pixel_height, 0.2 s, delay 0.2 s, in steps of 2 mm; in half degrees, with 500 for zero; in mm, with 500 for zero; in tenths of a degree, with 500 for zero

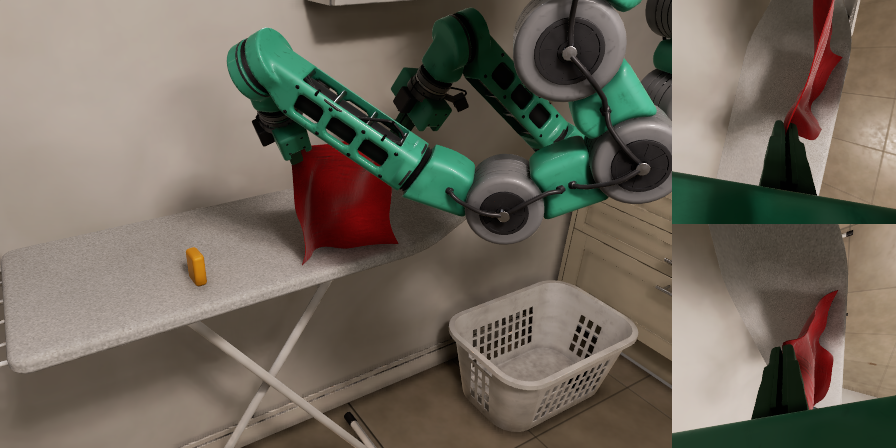R 105 373 1027, -40 86 32, 42 48 -77, 2. L -70 368 930, 13 81 58, 41 48 -77, 2. Base. Camera 1453, 0 47 88, 100 0 0

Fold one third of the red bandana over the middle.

R396135549500500500498 L300153548500500500498 B500500500
